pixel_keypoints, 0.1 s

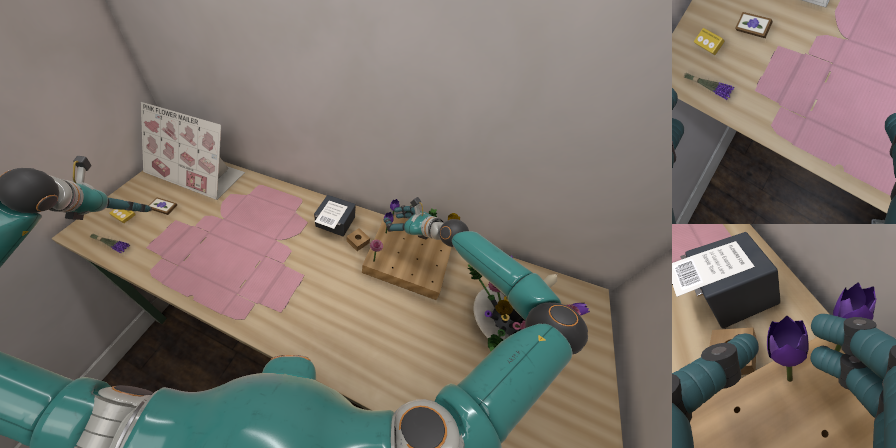R 185 -22 986, -51 -20 84, 80 -47 38, 33, tips 0 -25 145, 12 25 146, -12 25 146. L -530 -48 722, -16 2 99, 98 15 16, 126, tips 0 75 145, 12 -74 147, -12 -74 147. Base. Camera 898, -2 -64 -76

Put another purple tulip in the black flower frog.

R580501518547496514561484518t500498500i500501500m500501500 L242460500 B500500500
